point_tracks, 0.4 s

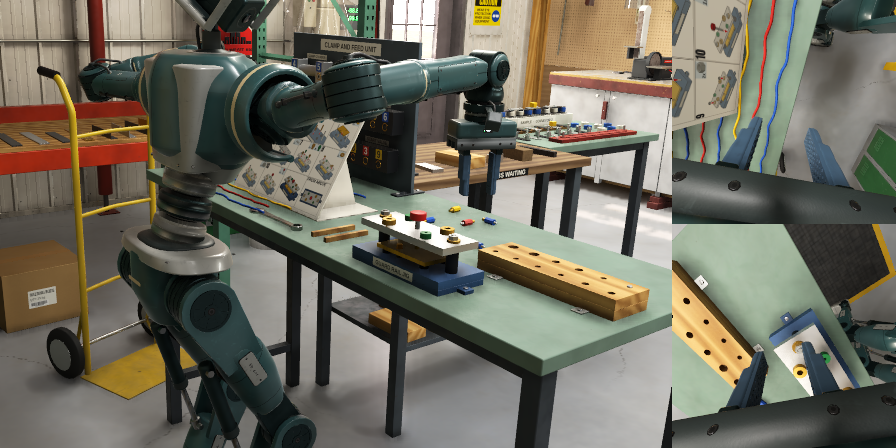R 252 -64 1336, -2 96 29, -97 5 -24, 41. L -327 -250 1995, -3 96 28, -81 13 -57, 50. Base. Camera 506, 3 -96 -28
0: (481.8, 119.7, 1.301)
1: (492.3, 186.2, 1.343)
2: (460.6, 187.6, 1.329)
10: (211.5, 83.1, 1.961)
11: (200.1, 129.7, 1.975)
12: (223.8, 128.0, 2.014)
base: (0.000, 0.000, 0.000)

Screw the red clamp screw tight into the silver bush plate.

done
